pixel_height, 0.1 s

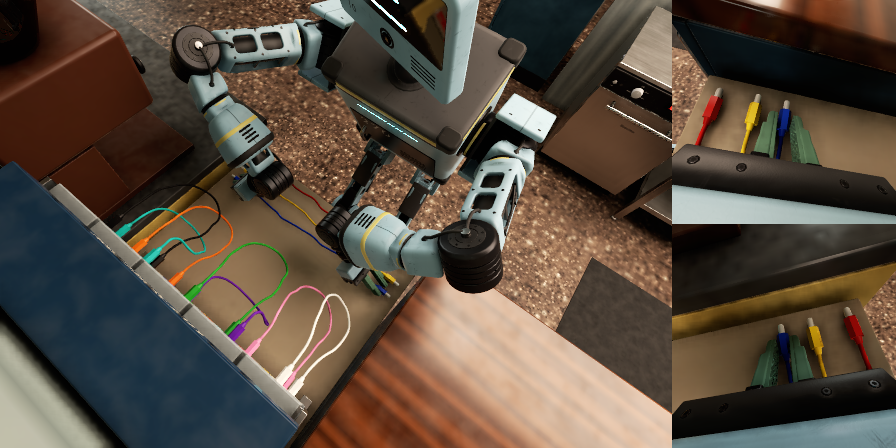R -209 884 568, -54 71 45, 63 -1 78, 16. L 167 883 269, 57 69 -44, -62 1 -78, 18. Base. Camera 899, 6 89 45, 100 -7 0

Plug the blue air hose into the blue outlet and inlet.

R240179016500500500484 L378286017500500500482 B500500500
